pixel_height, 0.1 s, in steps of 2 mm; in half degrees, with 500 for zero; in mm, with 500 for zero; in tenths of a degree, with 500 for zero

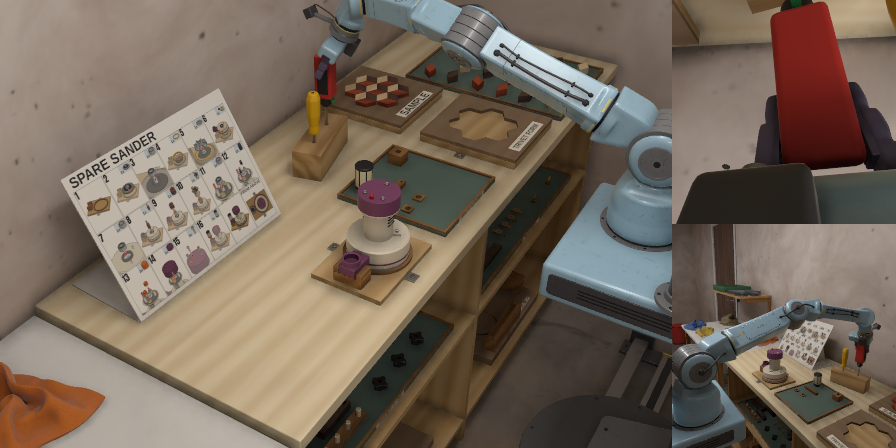R -30 913 1849, -41 90 14, -33 0 -94, 41. Base. Camera 1948, -1 60 80, 100 1 0

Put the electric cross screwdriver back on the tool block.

R326071508500500500491
